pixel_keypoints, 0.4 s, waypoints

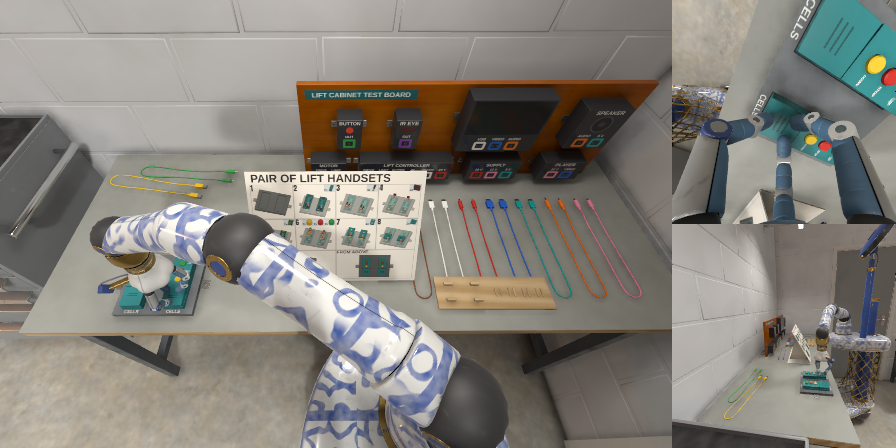R -411 170 797, 0 59 81, 1 -81 59, 22, tips 0 -23 145, 14 8 144, -16 9 144. Base. Camera 796, 0 -58 -82

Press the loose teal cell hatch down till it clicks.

R316568514335616510341588515t500498501i507504503m495503502 B500500500
